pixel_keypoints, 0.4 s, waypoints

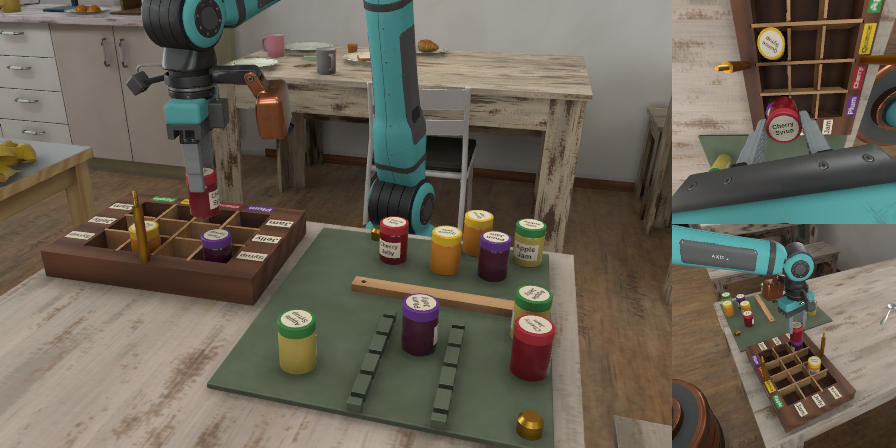R -195 -68 898, 1 91 42, 7 -42 90, 43. Camera 467, -1 -91 -42

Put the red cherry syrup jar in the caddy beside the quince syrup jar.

R330356517336484519344462514
